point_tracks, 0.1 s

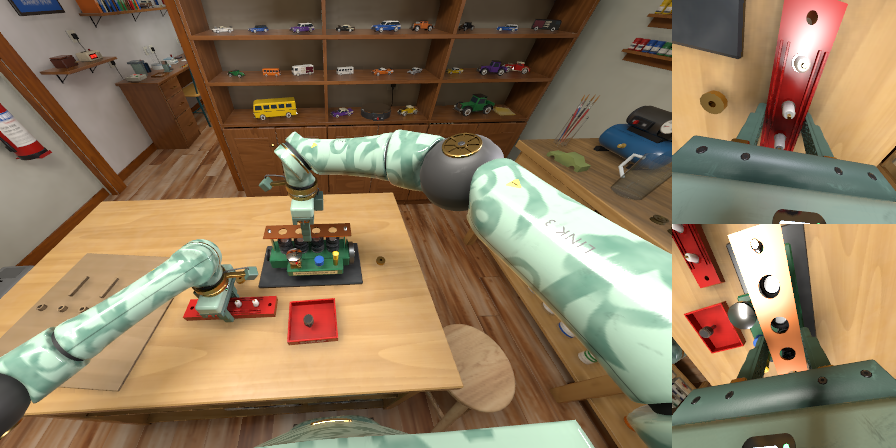R -75 14 590, 0 70 71, -4 -71 70, 45. L -274 219 589, -1 70 72, 4 72 -69, 48. Base. Camera 591, 0 -70 -72
0: (301.9, 191.8, 0.505)
1: (306.0, 237.7, 0.567)
2: (307.2, 219.7, 0.613)
10: (213.1, 283.5, 0.503)
11: (226.9, 319.5, 0.565)
12: (234.2, 294.3, 0.612)
base: (0.000, 0.000, 0.000)

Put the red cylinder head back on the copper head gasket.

0: (301.4, 192.8, 0.505)
1: (305.7, 237.0, 0.571)
2: (306.7, 221.7, 0.610)
10: (213.4, 283.5, 0.503)
11: (227.6, 317.5, 0.569)
12: (233.8, 296.1, 0.609)
